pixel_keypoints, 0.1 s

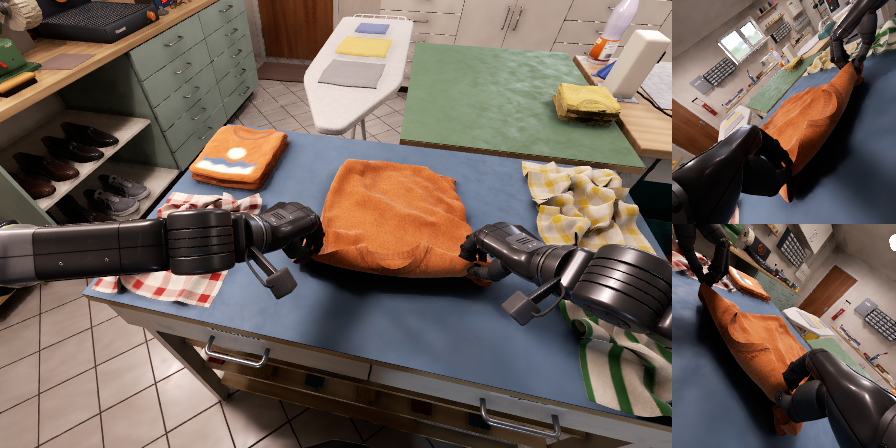R 232 75 545, -8 47 88, -35 -84 42, 0, tips 16 44 122, 21 58 125, 4 57 124, -13 54 122, -28 55 109. L -46 47 558, 17 50 85, -60 73 -31, 0, tips 15 -45 123, 21 -56 126, 4 -52 124, -12 -49 122, -28 -51 110. Base. Head 9 46. Camera 1397, 0 -68 -74

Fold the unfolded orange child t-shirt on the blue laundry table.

R672533501637588497630572497t501506497i500494498m500498499r500500500l500500500 L453502501466564495475548499t502492497i499509497m500500500r500500500 E499500
